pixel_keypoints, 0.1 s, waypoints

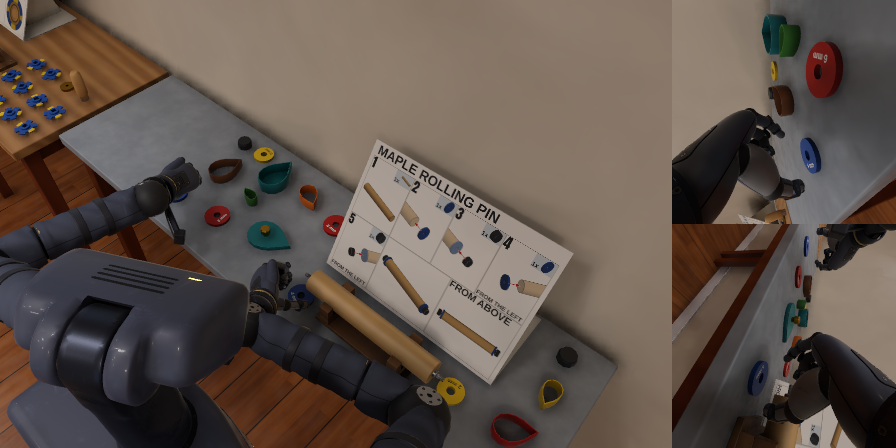R -87 132 1132, 64 11 76, -54 -64 54, 45, tips 15 6 125, 15 88 125, 6 44 74, -10 40 66, -21 39 59. L -377 -92 1322, -49 -2 87, -76 49 -42, 44, tips 15 -6 125, 16 -88 126, 6 -43 74, -10 -40 66, -21 -39 60. Base. Camera 1795, 0 -65 -76

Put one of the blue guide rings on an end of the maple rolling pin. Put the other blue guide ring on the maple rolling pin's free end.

R417599518467617519453586515t500500500i500500500m501500499r500500500l500500500 L353443516330455517352438514t500500500i500500500m500500500r500500500l501500499 B500500500
